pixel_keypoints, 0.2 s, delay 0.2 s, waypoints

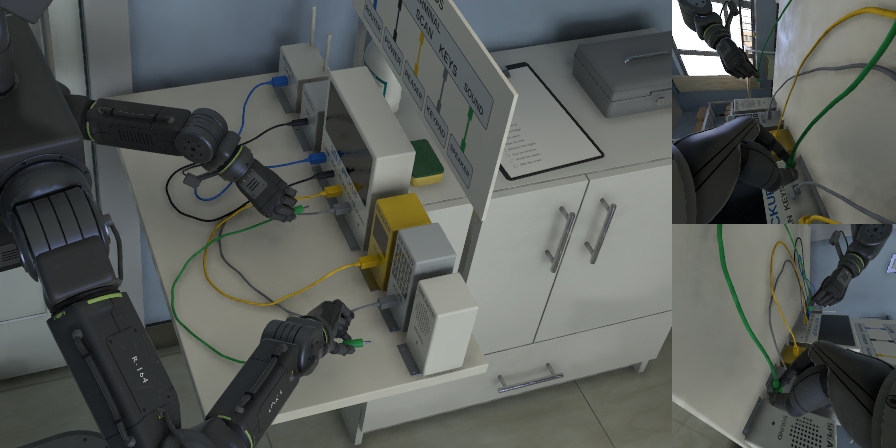R 17 180 1708, 63 42 66, -22 -71 67, 2, tips 13 28 104, 13 48 105, 6 37 53, -8 36 47, -18 35 43. L -80 -21 1888, 55 28 79, -48 -66 57, 2, tips 13 -29 104, 14 -49 106, 5 -38 53, -8 -36 47, -18 -35 43. Base. Camera 2263, 9 -69 -72

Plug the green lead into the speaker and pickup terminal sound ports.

R481655507531695512526682510t500511496i502487495m500500500r500500500l501499501 L430473505474506500477517501t501487496i502513496m500500501r500500500l500500500 B500500500
